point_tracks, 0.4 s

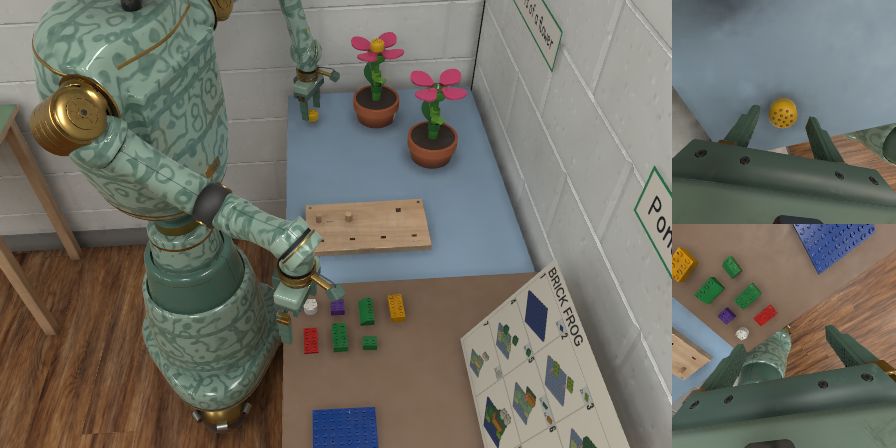R -71 174 1177, -1 67 74, -36 69 -63, 110. L -79 -361 1913, 4 69 72, -44 66 -60, 65. Base. Camera 1896, -3 -69 -72
0: (296.3, 274.4, 1.089)
1: (311.3, 287.0, 1.218)
2: (284.9, 339.0, 1.136)
10: (307.2, 76.2, 1.826)
11: (303.7, 116.4, 1.887)
12: (316.3, 101.7, 1.939)
base: (0.000, 0.000, 0.000)

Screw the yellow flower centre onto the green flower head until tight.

0: (296.3, 274.5, 1.089)
1: (311.3, 287.0, 1.218)
2: (284.8, 339.1, 1.136)
10: (307.6, 80.1, 1.836)
11: (304.3, 119.9, 1.898)
12: (316.8, 105.1, 1.949)
base: (0.000, 0.000, 0.001)
